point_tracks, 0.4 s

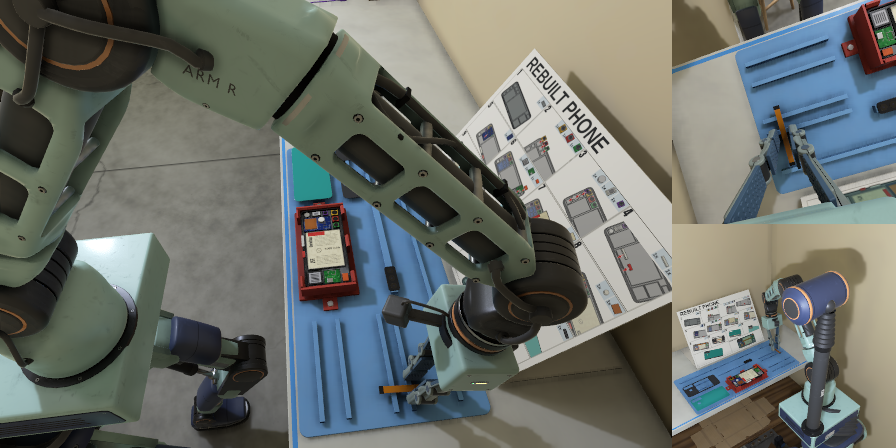R 111 215 532, -18 63 76, -6 -77 63, 19. Camera 578, -3 -63 -78
0: (453.0, 347.6, 0.441)
1: (420.0, 397.3, 0.519)
2: (414.4, 367.7, 0.544)

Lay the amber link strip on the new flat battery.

0: (452.7, 348.1, 0.443)
1: (419.1, 393.4, 0.525)
2: (414.9, 372.2, 0.542)
